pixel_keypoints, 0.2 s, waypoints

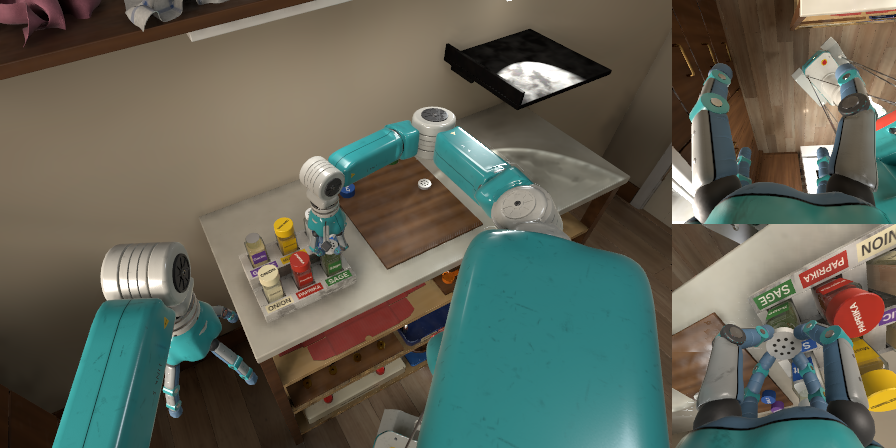R -15 49 995, 6 65 76, -72 -50 48, 33, tips 0 -23 122, 23 0 122, 0 23 123, -23 0 122. L -185 194 604, 5 66 75, 36 -71 60, 126, tips 0 73 123, 73 0 123, 0 -73 123, -73 0 123. Base. Camera 1659, -5 -66 -75

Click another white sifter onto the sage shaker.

R489481505499538508487526501t500512495i483500493m500482492r517500493 B500500500
